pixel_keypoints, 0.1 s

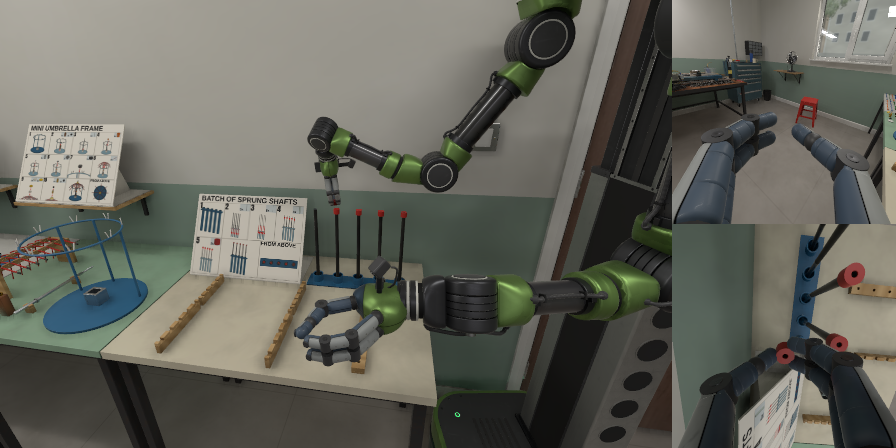R -4 -81 1095, 15 91 38, 1 39 -92, 9, tips 0 -15 145, 12 12 146, -12 11 146. L -34 155 447, -87 28 -40, -48 -31 82, 16, tips 0 17 146, 12 -16 147, -12 -16 146. Base. Camera 1364, -2 -92 -40

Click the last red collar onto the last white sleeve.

R474404453483456455483459463t500507498i500494498m500495498 L546618499468656503481682495t500500500i500500500m500501500 B500500500
